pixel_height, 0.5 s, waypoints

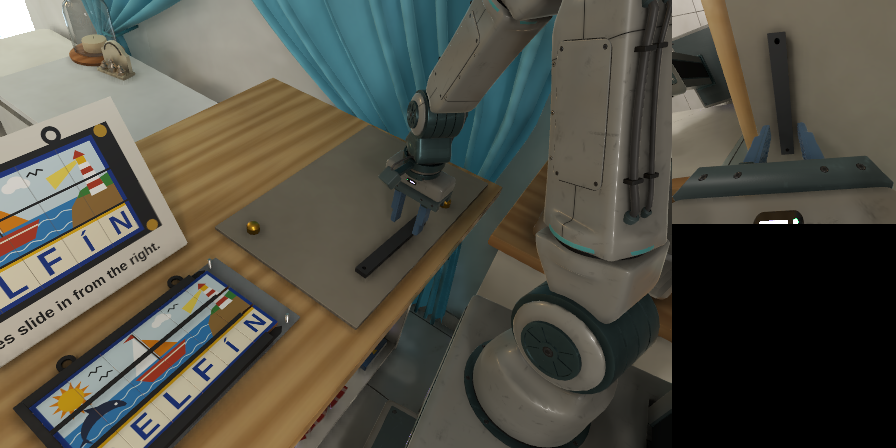R 182 570 607, 0 100 1, -75 0 66, 38. Camera 626, 6 70 72, 100 -9 0

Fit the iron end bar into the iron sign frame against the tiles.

R394234037
